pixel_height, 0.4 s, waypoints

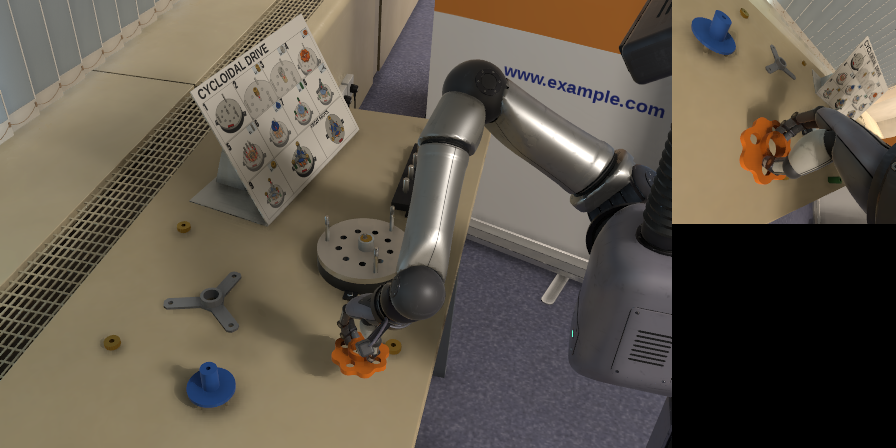R 36 823 765, 0 100 0, -59 0 81, 33, tips 13 16 104, 20 62 105, 5 62 105, -8 34 48. Base. Camera 903, 0 61 79, 100 0 0

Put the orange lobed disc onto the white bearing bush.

R365276121500536500485t501515497i499493499m500493498r500500499 B500501499
